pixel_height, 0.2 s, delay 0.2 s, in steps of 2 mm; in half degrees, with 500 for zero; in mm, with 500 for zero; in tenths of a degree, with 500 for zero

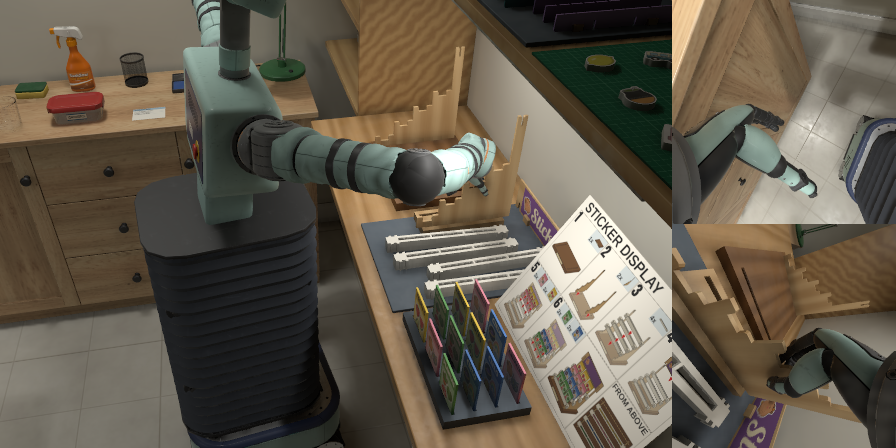R 328 865 1232, 49 87 10, -19 -1 98, 17, tips 13 24 104, 18 54 105, 4 54 105. L -323 1093 1699, -6 82 -57, -9 -57 -81, 81, tips 13 10 103, 18 -89 104, 3 -90 105. Base. Camera 1844, 0 62 79, 100 1 0

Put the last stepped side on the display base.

R481187490500500500494t500503501i500497500m500497500 L232162376 B500500500
